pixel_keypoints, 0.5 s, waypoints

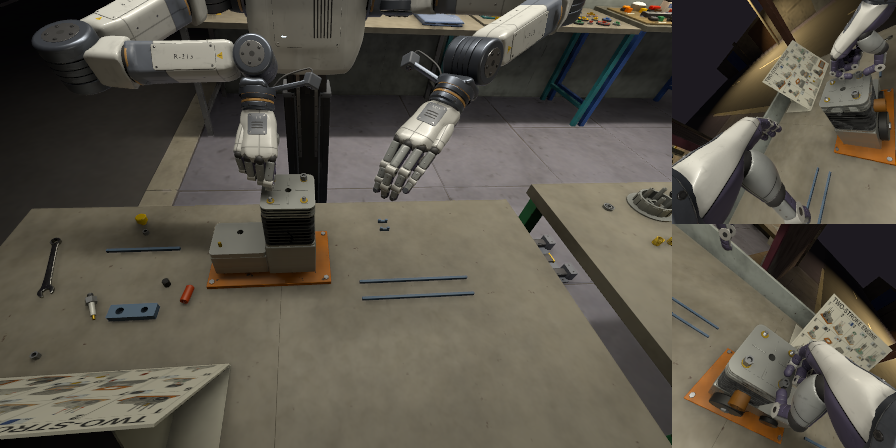R -132 -85 641, -5 69 72, 6 72 -69, 10, tips 17 29 107, 17 65 108, 6 43 74, -10 41 65, -22 39 59. L 116 -84 578, -16 77 61, 63 -40 67, 96, tips 15 19 119, 21 -112 121, 4 -112 122, -12 -113 118, -28 -111 98. Base. Camera 626, 5 -69 -72

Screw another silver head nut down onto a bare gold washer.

R429357497429432494441443502t500500500i500500499m500500500r500499501l501500501 L583333500t500500500r500500500l500500500 B500500500
